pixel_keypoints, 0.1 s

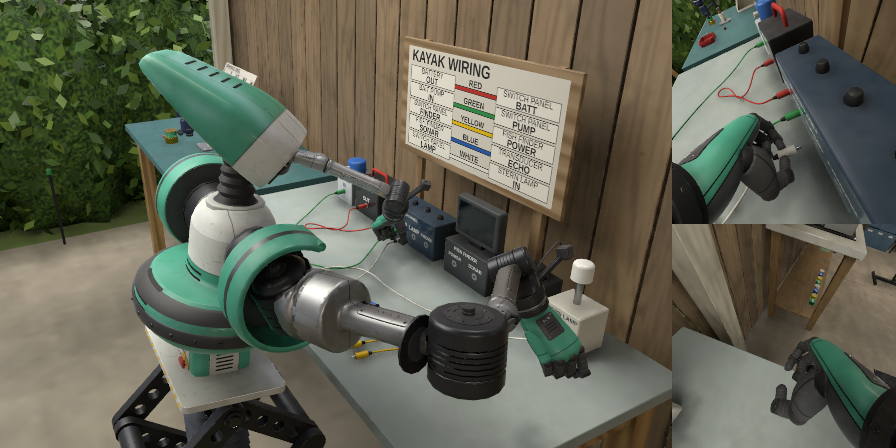R 406 252 1081, 25 67 69, 46 55 -70, 12, tips 17 28 106, 17 67 107, 6 43 74, -10 40 66, -21 39 60. L 179 57 1719, 31 84 45, 50 25 -83, 1, tips 17 -35 106, 18 -57 108, 6 -44 63, -10 -43 56, -22 -41 51. Base. Camera 805, -1 -91 -42

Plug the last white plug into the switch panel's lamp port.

R723652500716695502730717498t500500500i500501500m500500500r500500500l500500500 L554474504566528506564526501t503479486i505520486m500500501r500500500l500500500 B500500500
